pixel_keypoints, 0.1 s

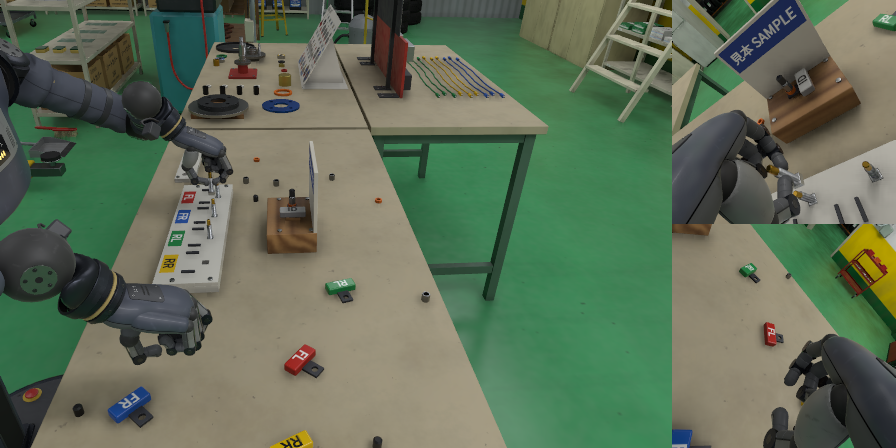R -212 168 658, 2 84 55, 88 -28 40, 14, tips 17 27 107, 18 67 108, 6 44 74, -10 40 67, -21 39 60. L -267 -83 1090, 2 84 54, -97 14 -18, 0, tips 18 -35 106, 19 -54 108, 7 -45 62, -10 -42 56, -22 -42 51. Base. Camera 621, 3 -85 -52

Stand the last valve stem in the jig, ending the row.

R319583500324698499353681502t500500500i500500500m500500500r500500500l500500500 L363381454371462458377461456t500494497i501506497r500500500l500500500 B500500500
